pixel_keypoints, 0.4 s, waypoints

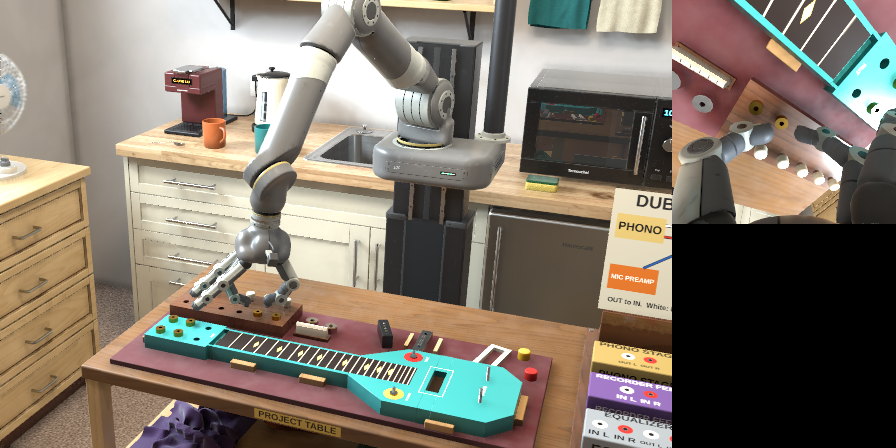R -164 166 1668, -13 94 32, -96 -4 -26, 25, tips 0 -25 158, 30 125 157, 0 23 161, -30 125 157. Base. Camera 809, 2 -94 -35

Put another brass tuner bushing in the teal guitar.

R426548504428628503413628505t500506500i500500500m500492500r500500500 B500500500
